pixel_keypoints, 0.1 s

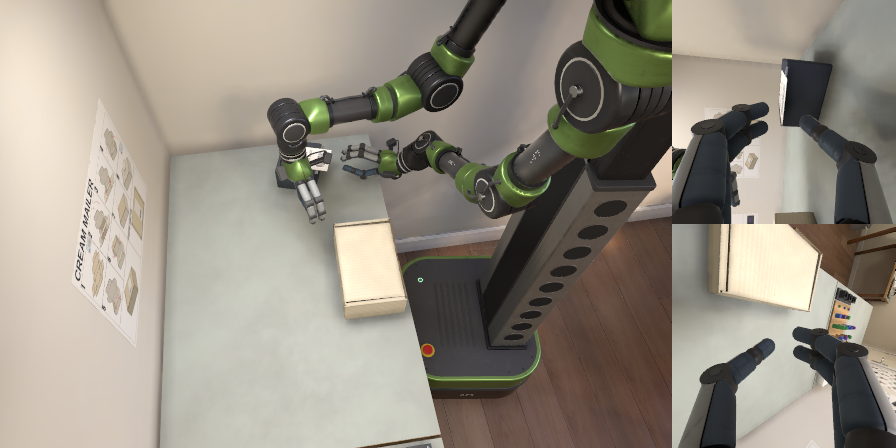R -52 -22 1205, 32 91 28, 32 17 -93, 19, tips 0 -19 146, 12 18 147, -12 17 146. L 32 -171 1424, -98 -8 16, 9 55 83, 34, tips 0 26 145, 12 -25 147, -12 -25 146. Base. Camera 1180, -1 -54 -84

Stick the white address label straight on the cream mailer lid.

R460412500474482503479487497t500500500i500500500m500501500 L553410500510414498509398503t500500499i500500500m500500500 B500500500
